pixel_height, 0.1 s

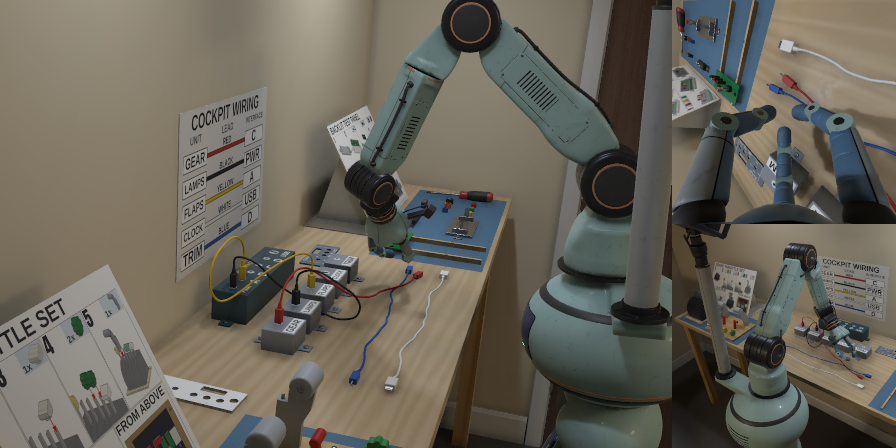R 176 558 1708, 34 71 62, -34 70 -63, 22, tips 0 -19 146, 17 9 147, -17 10 146. Base. Camera 636, 2 29 96, 100 -7 0

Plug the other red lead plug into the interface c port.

R399250077500499499499t500500500i500500500m500500500 B500500500
